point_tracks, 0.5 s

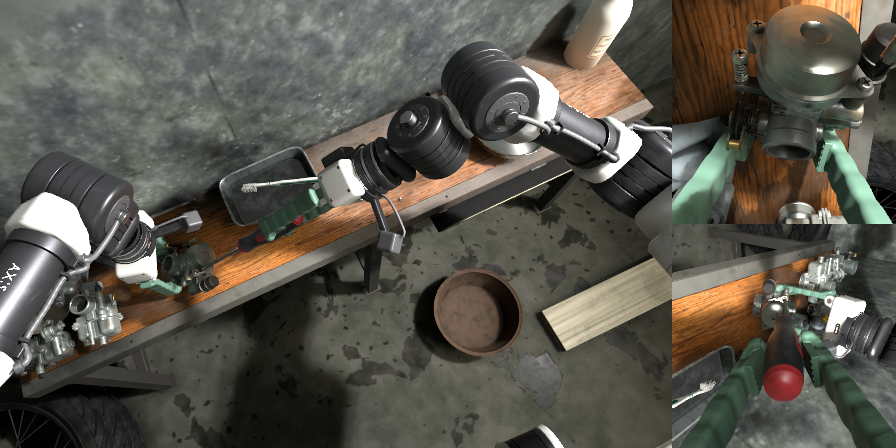R -82 1 662, -76 40 52, -51 14 -85, 26. L -295 86 816, 2 37 93, 21 90 -37, 42. Camera 805, -5 -37 -93
0: (342.2, 187.2, 0.600)
1: (287.6, 221.8, 0.682)
2: (267.9, 226.3, 0.643)
10: (139.7, 250.1, 0.705)
11: (169.0, 288.8, 0.805)
12: (166.3, 255.4, 0.828)

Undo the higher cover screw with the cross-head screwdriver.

0: (340.8, 188.0, 0.603)
1: (281.2, 223.5, 0.674)
2: (272.5, 225.5, 0.656)
10: (141.6, 250.6, 0.708)
11: (170.3, 286.6, 0.810)
12: (167.9, 258.1, 0.830)
